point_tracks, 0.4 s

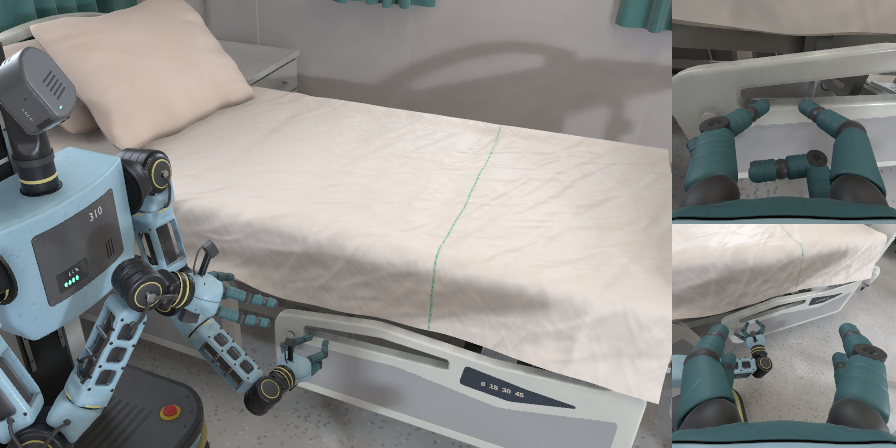R -165 136 1170, 65 19 74, 68 29 -67, 112, tips 19 -66 131, 19 66 131, -19 66 131, -19 -66 131. L -49 306 1589, 50 -33 80, 86 21 -46, 29, tips 19 23 131, 19 -23 132, -19 -92 115, -19 -21 84. Camera 1401, 1 -86 -51
0: (190.3, 290.7, 1.082)
1: (223.8, 284.9, 1.214)
2: (266.1, 311.8, 1.126)
3: (0.019, -0.066, 0.131)
4: (0.019, 0.066, 0.131)
5: (-0.019, 0.066, 0.131)
6: (-0.019, -0.066, 0.131)
10: (287.9, 371.6, 1.493)
11: (323.7, 349.8, 1.578)
12: (306.8, 343.9, 1.600)
13: (0.019, 0.023, 0.131)
14: (0.019, -0.023, 0.132)
15: (-0.019, -0.092, 0.115)
16: (-0.019, -0.021, 0.084)

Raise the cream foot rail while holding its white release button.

0: (190.3, 290.9, 1.082)
1: (223.8, 285.1, 1.214)
2: (266.1, 311.9, 1.126)
10: (297.2, 361.3, 1.529)
11: (331.8, 340.6, 1.613)
12: (315.1, 334.9, 1.636)
14: (0.019, -0.022, 0.131)
16: (-0.019, -0.021, 0.085)
